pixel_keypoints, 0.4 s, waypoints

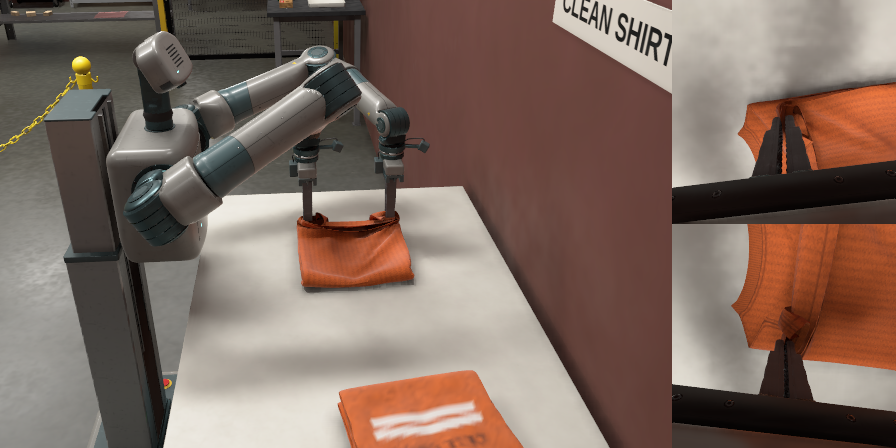R -77 -24 1835, 0 88 48, 8 48 -87, 3. L 148 -34 1850, 1 88 48, 8 48 -87, 6. Base. Camera 1733, -1 -88 -48

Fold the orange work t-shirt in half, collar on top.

R470437519471493517471496521 L552432519552493517550485520 B500500500
